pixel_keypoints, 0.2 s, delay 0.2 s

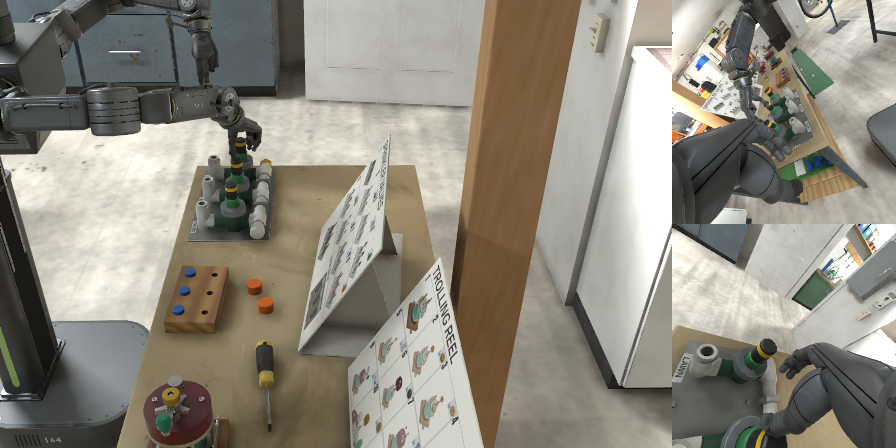R -230 -180 1806, -3 84 55, 54 -45 71, 54, tips 13 6 104, 20 72 105, 5 73 105, -8 34 56, -18 33 50. L -364 -399 1982, 0 83 56, -29 -54 79, 31, tips 13 -17 105, 20 -61 105, 6 -61 105, -9 -34 55, -18 -32 50. Base. Camera 995, 1 -83 -56

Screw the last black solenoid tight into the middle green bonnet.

R411334485405409487421394484t498501500i500500500m500500500r500500499l500500500 L363218499366276499369287499t500500500i500501500m500500500r500500499l500500500 B500500500
